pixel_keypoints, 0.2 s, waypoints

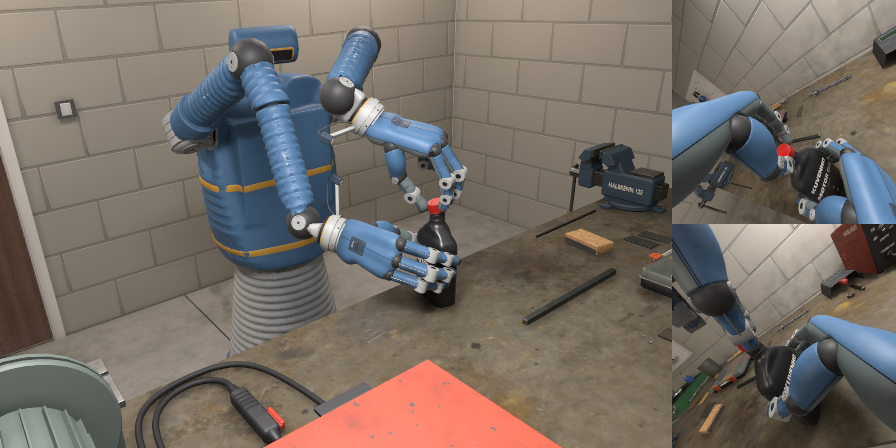R 228 65 1308, 90 16 40, 33 34 -88, 110, tips 26 7 198, 36 143 200, 7 143 199, -22 142 193. L 217 -53 1259, 36 85 38, -85 14 51, 28, tips 27 -48 197, 42 -100 199, 11 -104 199, -19 -69 89. Camera 1594, -5 -92 -38

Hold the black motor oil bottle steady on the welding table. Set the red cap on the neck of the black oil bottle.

R552528499584526495608554505t502528499i500486500m501490499r500496500 L587389501590465498605464505t501483496i499505499m500513495r500500500
